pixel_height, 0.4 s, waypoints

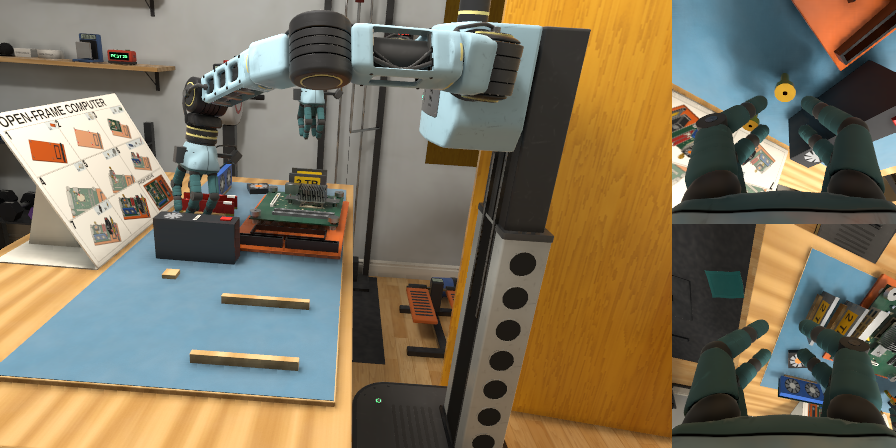R -61 228 1355, 0 100 -1, 31 -1 -95, 30, tips 19 -23 131, 19 23 131, -19 23 131, -19 -23 131. L -269 315 883, -13 98 -11, 64 0 -77, 34, tips 19 25 131, 19 -25 131, -19 -25 131, -19 26 131. Base. Camera 396, 2 35 94, 100 -6 0

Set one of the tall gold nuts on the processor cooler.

Rt500500500i500500499m500500500r500500500 L192218060499510500482t500489500i500511500m500511500r500489500 B500500500
